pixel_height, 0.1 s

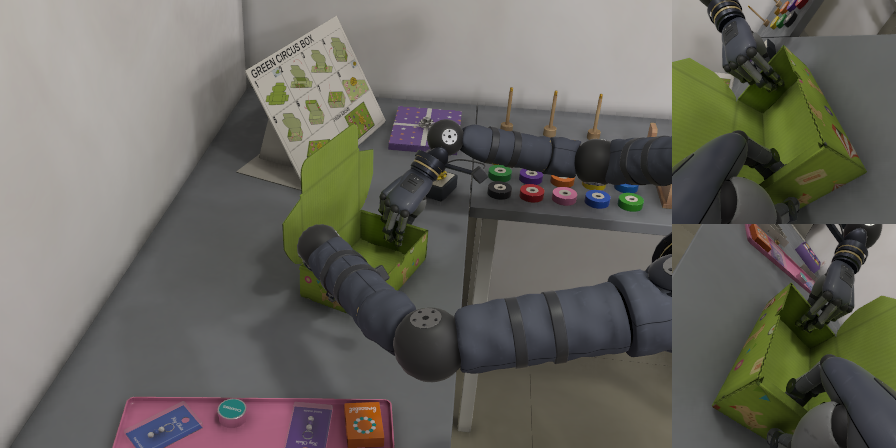R 128 927 1407, -23 97 2, -58 -12 -81, 5, tips 15 33 123, 24 52 125, 6 54 125, -10 43 55, -22 42 51. L 2 925 1220, -16 97 16, -38 9 -92, 6, tips 16 -39 123, 23 -59 125, 6 -62 125, -11 -43 56, -22 -42 50. Base. Camera 962, 0 54 84, 100 -1 0

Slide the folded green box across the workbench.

R384234033500499499495t501508498i498494498m499495498r500500500l500500500 L320289034499499500494t503492497i500503499m500503499r500501500l500500500
